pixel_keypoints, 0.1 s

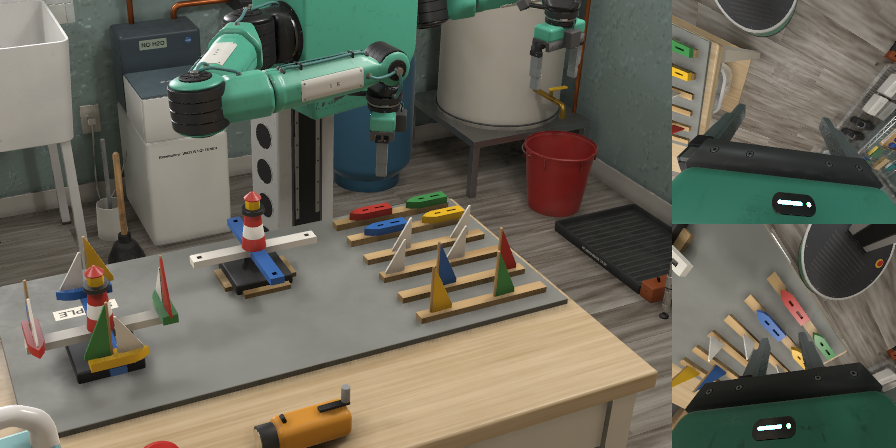R 90 -118 1953, -1 88 48, 7 -48 87, 43. L 465 -313 2112, -1 87 49, 78 -30 54, 110. Base. Camera 1833, 1 -88 -48

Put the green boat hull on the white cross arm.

R563334520564427519559408519 L722199500 B500500500
